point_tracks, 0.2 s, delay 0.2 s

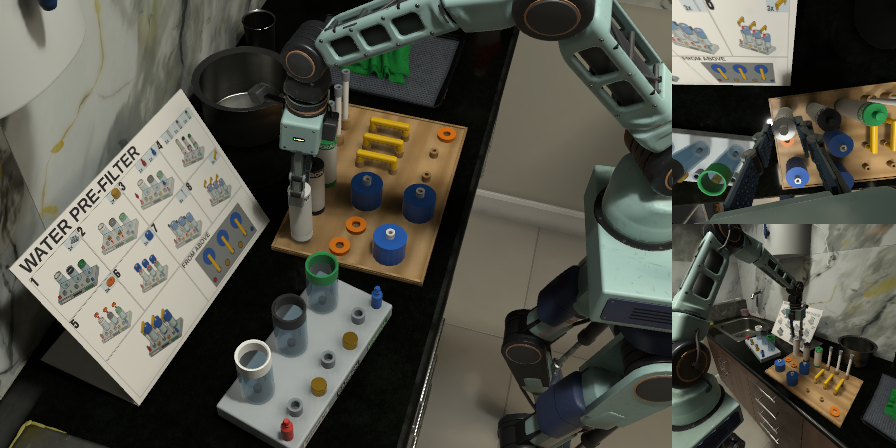R -61 -66 1298, -9 64 77, 16 -75 64, 38. Base. Camera 1082, 0 -66 -75
0: (302.7, 132.7, 1.206)
1: (295.3, 196.8, 1.279)
2: (302.0, 172.1, 1.317)
base: (0.000, 0.000, 0.000)

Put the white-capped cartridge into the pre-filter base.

0: (293.9, 117.7, 1.111)
1: (285.4, 185.6, 1.187)
2: (294.0, 162.9, 1.219)
